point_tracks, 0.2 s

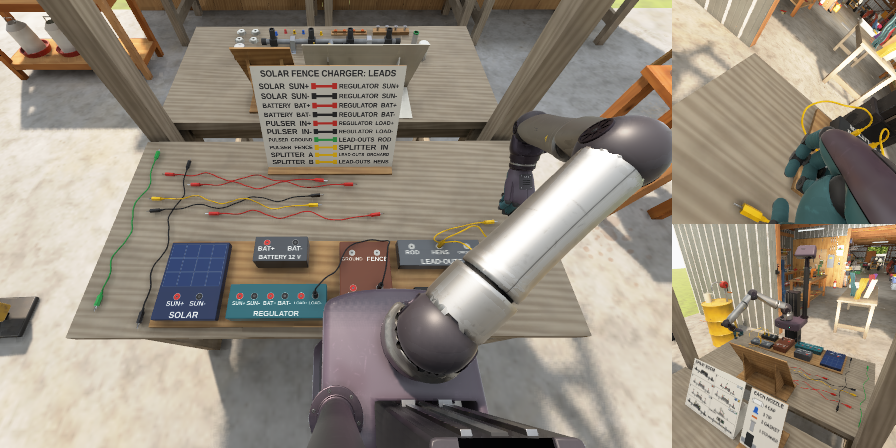R 500 -41 813, 0 47 88, 4 88 -47, 12, tips 17 28 106, 18 67 108, 6 44 75, -10 40 67, -21 39 60. Base. Head 0 62. Camera 1642, 0 -47 -88
0: (532.2, 184.8, 0.707)
1: (504.6, 204.4, 0.820)
2: (508.3, 213.9, 0.805)
3: (0.017, 0.028, 0.106)
4: (0.018, 0.067, 0.108)
5: (0.006, 0.044, 0.075)
6: (-0.010, 0.040, 0.067)
7: (-0.021, 0.039, 0.060)
base: (0.000, 0.000, 0.000)
head: (-0.001, 1.081)

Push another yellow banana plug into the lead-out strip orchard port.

0: (530.5, 186.0, 0.711)
1: (503.3, 205.3, 0.825)
2: (506.9, 214.7, 0.809)
4: (0.017, 0.066, 0.108)
